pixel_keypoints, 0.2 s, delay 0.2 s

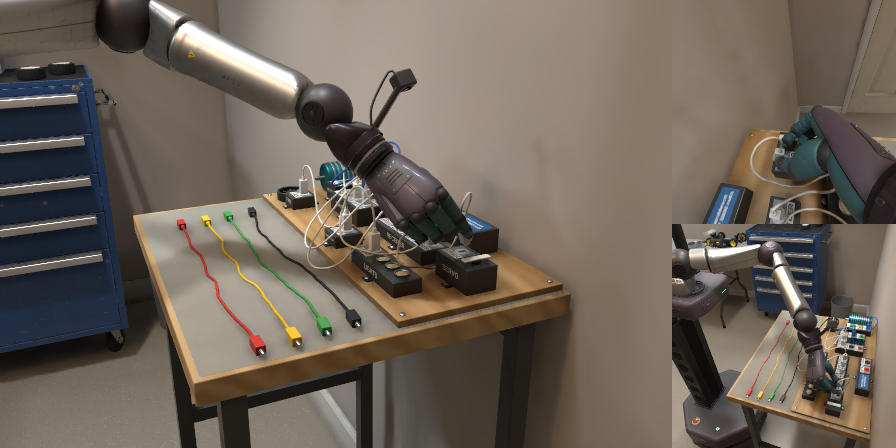R 164 6 827, 67 59 46, 27 38 -88, 0, tips 10 35 125, 16 56 126, 7 44 67, -10 41 60, -21 40 54. Base. Camera 1190, -2 -94 -34

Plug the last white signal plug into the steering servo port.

R585390511621500500627508499t503506499i501495498m500500501r500500500l500500500 B500500500
